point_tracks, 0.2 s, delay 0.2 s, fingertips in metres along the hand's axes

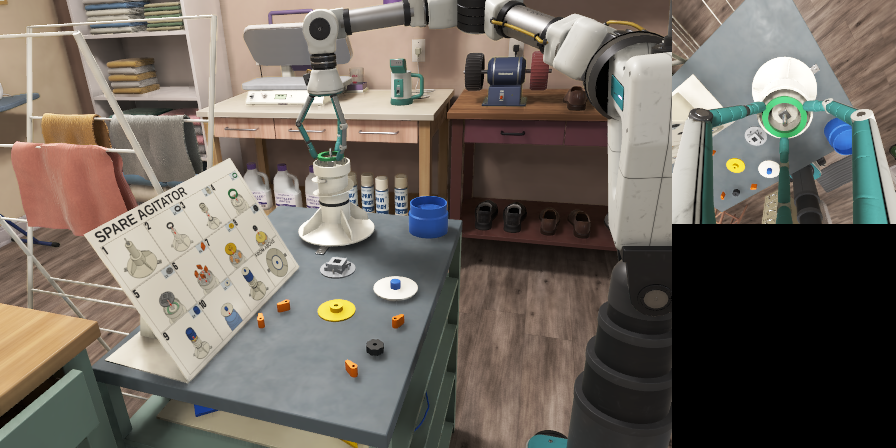R -15 -176 1295, 7 91 40, 100 -8 2, 62, tips 0 -37 199, 33 19 200, -32 19 199. Base. Camera 586, -7 -91 -41
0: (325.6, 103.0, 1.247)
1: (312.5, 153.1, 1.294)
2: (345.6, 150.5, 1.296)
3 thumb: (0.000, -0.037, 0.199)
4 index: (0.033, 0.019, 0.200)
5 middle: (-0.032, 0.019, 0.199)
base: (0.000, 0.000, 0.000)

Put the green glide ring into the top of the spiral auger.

0: (325.9, 106.4, 1.250)
1: (315.9, 156.1, 1.297)
2: (342.9, 154.0, 1.299)
3 thumb: (0.000, -0.031, 0.199)
4 index: (0.027, 0.015, 0.199)
5 middle: (-0.025, 0.015, 0.198)
